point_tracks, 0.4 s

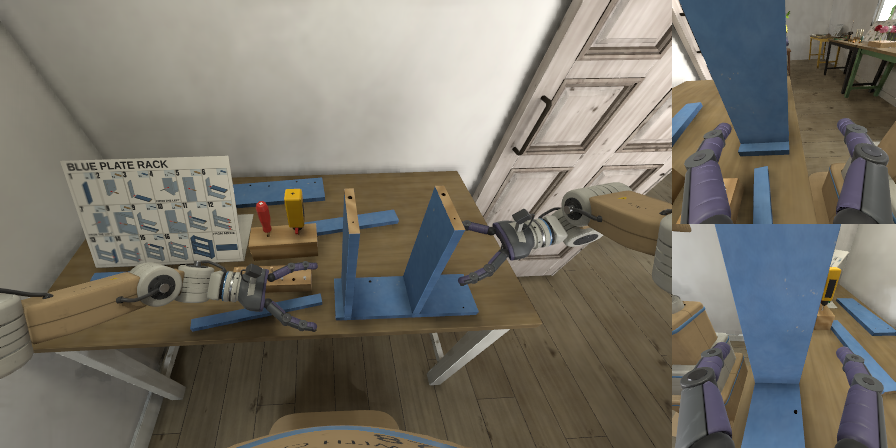R 257 59 595, -95 24 21, -4 -75 66, 126, tips 0 -72 146, 0 71 147. L -54 152 592, 96 15 22, 4 75 -66, 126, tips 0 71 146, 0 -71 147. Base. Camera 675, 0 -67 -75
0: (512.4, 237.6, 0.570)
1: (464.7, 279.8, 0.547)
2: (442.6, 225.1, 0.644)
3: (0.000, -0.072, 0.146)
4: (0.000, 0.071, 0.147)
10: (253.1, 287.7, 0.565)
11: (309.1, 326.4, 0.543)
12: (310.7, 264.3, 0.640)
13: (0.000, 0.071, 0.146)
14: (0.000, -0.071, 0.147)
base: (0.000, 0.000, 0.000)

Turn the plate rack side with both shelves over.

0: (512.3, 236.9, 0.578)
1: (465.5, 278.4, 0.554)
2: (443.3, 224.7, 0.651)
10: (255.7, 285.8, 0.570)
11: (311.4, 324.3, 0.548)
12: (312.7, 263.0, 0.645)
14: (0.000, -0.071, 0.146)
base: (0.043, -0.029, 0.006)
